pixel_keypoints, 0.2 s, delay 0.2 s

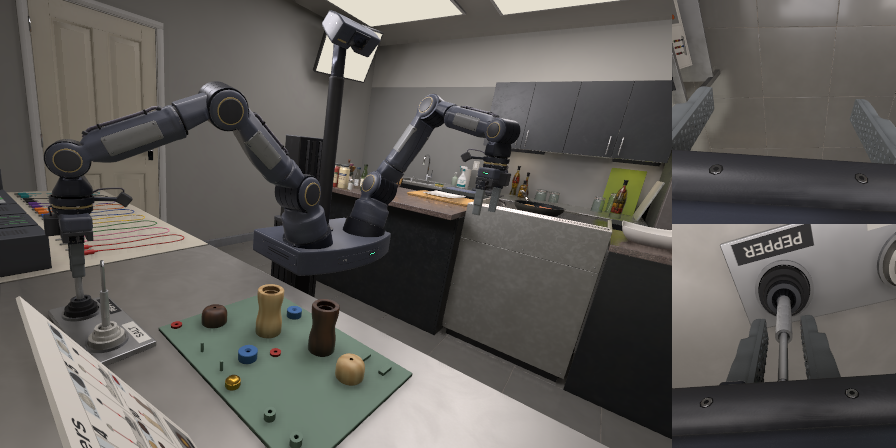R -531 91 680, -12 96 24, 67 26 -69, 26. L 442 -44 984, -11 96 25, 70 -10 70, 110. Base. Camera 1291, 11 -96 -25

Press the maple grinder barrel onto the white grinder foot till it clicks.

R237473497240552497243564496 L656416500655474500638479500 B500500500
